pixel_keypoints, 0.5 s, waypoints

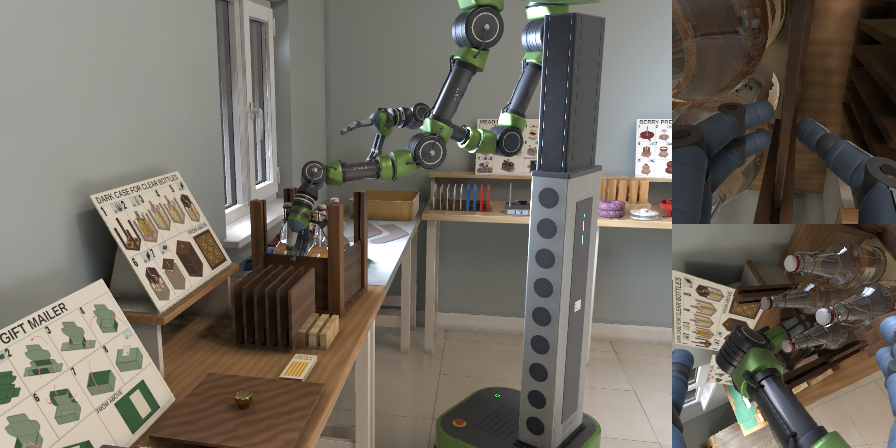R 65 -237 1979, -70 70 -13, 54 64 54, 126, tips 0 -75 145, 12 74 146, -12 74 146. L -118 90 1846, -13 93 33, -34 27 -90, 16, tips 0 17 145, 12 -16 146, -12 -16 147. Base. Camera 1414, -1 -98 -21

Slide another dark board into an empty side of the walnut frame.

R546347500507361500532410500t500500500i500500500m500500500 L464428482456490482460483487t500500500i500500500m500501500 B500500500
